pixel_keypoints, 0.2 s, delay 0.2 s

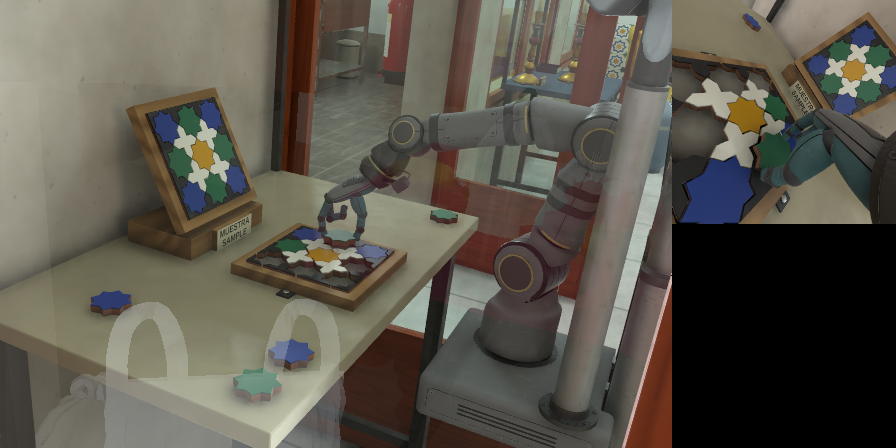R 7 17 1280, -8 93 37, -99 -11 5, 30, tips 13 10 104, 13 67 105, 5 37 53. Base. Camera 533, 8 -93 -37

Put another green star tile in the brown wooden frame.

R509423502513518502493516501t500509499i501492499m500500500 B500500500
